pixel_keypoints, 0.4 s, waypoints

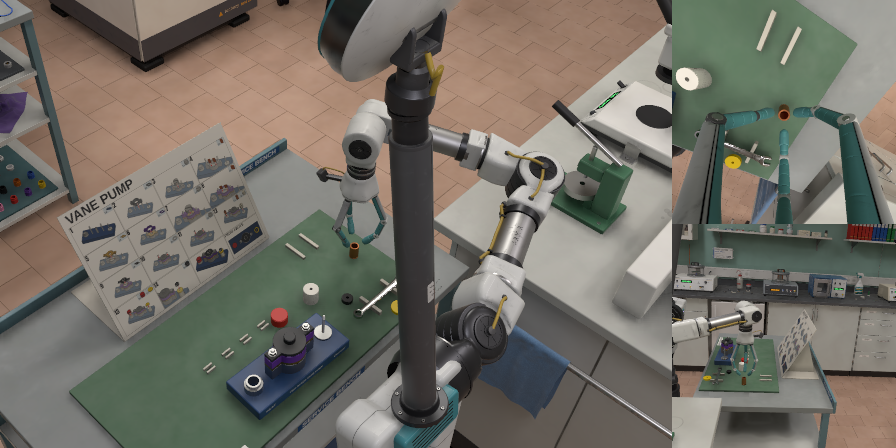R 42 30 1791, -5 69 72, 70 -49 52, 34, tips 0 -24 200, 20 11 200, -20 12 199. Camera 1375, 5 -70 -72

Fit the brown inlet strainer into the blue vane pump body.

R521474510510537511525522509i499500500m500500500
